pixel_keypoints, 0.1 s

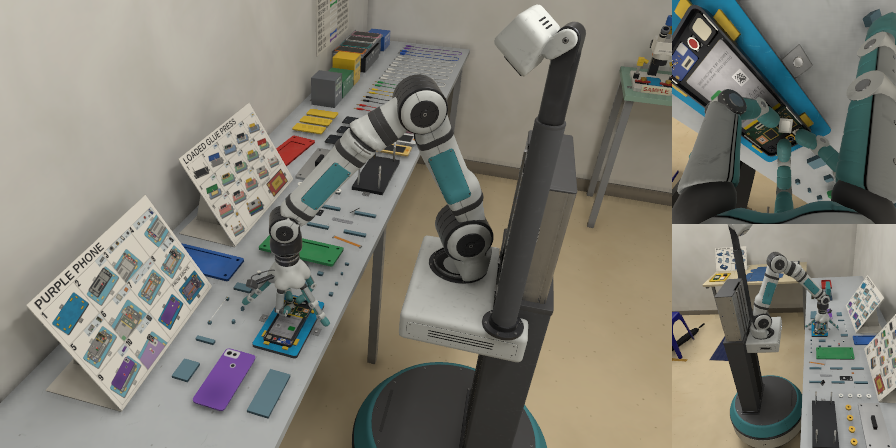R -113 209 1479, 2 83 56, 37 -53 76, 28, tips 0 -22 132, 111 -36 131, 13 18 133, -13 18 133, -110 -36 132. Base. Camera 1033, 1 -82 -57

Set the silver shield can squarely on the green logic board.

R452564499450630497459609501t500500500i503499497m500500500r500500500l496499496 B500500500
